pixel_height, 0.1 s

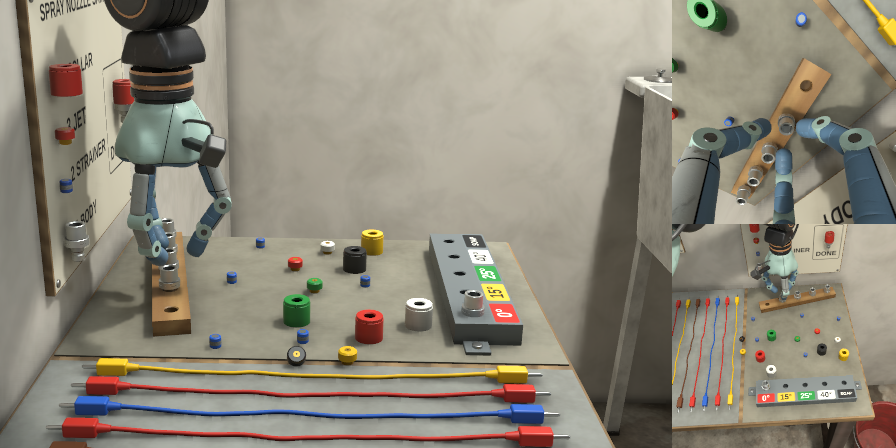R -162 308 815, 1 100 0, -99 1 -16, 30, tips 0 -23 147, 20 11 146, -20 11 146. Camera 373, 1 33 94, 100 -2 0

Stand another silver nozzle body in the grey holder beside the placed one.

R170248061500500500498t500502500i499499500m502499500
